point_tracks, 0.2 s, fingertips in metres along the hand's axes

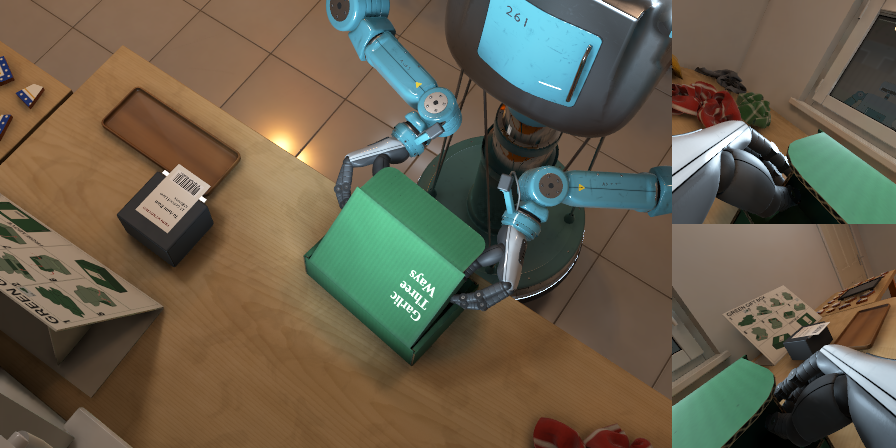R 34 -25 1419, -21 97 -7, -97 -21 12, 7, tips 15 36 124, 23 59 128, 4 56 126. L 195 107 1352, -88 42 19, -32 -85 41, 6, tips 14 -39 124, 22 -61 127, 4 -58 127. Base. Camera 1382, -2 -42 -91
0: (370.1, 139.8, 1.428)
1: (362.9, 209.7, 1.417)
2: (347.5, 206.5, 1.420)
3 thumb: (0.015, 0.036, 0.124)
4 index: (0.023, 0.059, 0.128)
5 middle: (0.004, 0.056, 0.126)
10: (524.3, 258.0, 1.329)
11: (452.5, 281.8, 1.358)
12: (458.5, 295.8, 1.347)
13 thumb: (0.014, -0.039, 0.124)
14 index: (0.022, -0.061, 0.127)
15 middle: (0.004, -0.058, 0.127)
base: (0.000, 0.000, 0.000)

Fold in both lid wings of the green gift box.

0: (369.6, 141.5, 1.428)
1: (364.2, 211.6, 1.418)
2: (348.1, 208.6, 1.421)
3 thumb: (0.015, 0.035, 0.123)
4 index: (0.023, 0.059, 0.127)
5 middle: (0.004, 0.058, 0.126)
10: (522.3, 259.1, 1.330)
11: (450.2, 281.1, 1.362)
12: (456.3, 296.3, 1.351)
13 thumb: (0.014, -0.038, 0.124)
14 index: (0.021, -0.062, 0.127)
15 middle: (0.004, -0.060, 0.127)
